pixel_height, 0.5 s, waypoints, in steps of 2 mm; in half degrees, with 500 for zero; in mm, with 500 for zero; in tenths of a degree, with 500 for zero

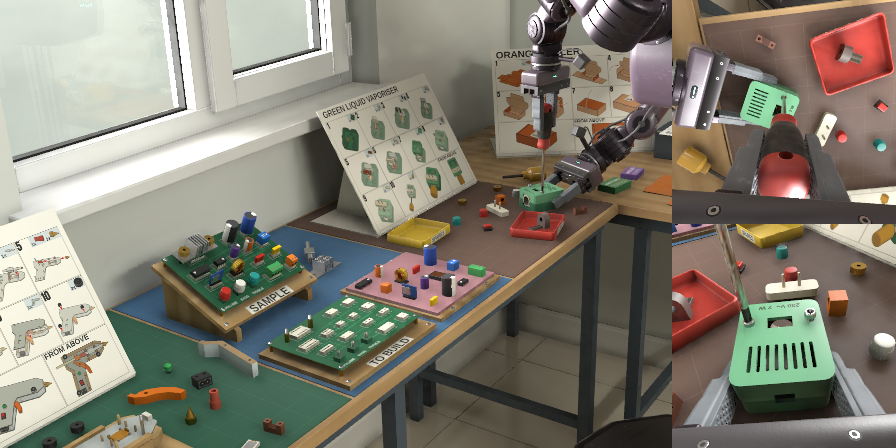R 441 720 1984, -81 45 -37, -41 0 91, 66. L 424 533 1948, 0 100 -1, -76 -1 -65, 31. Base. Camera 1478, -2 36 93, 100 6 0

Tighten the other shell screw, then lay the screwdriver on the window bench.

R546197379500498500490 L544117478501452500490 B500500500
